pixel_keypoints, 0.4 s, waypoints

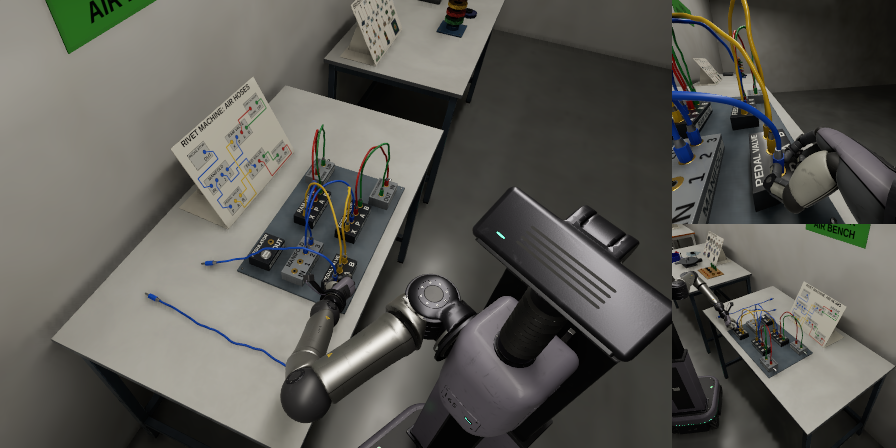R -5 155 1281, -35 -8 93, 89 -34 30, 1, tips 20 31 90, 15 51 91, 6 38 53, -8 36 46. Base. Camera 1118, 4 -65 -76

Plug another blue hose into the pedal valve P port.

R510598506494586507499582505t499525480i506473480m500500500r500500501 B500500500
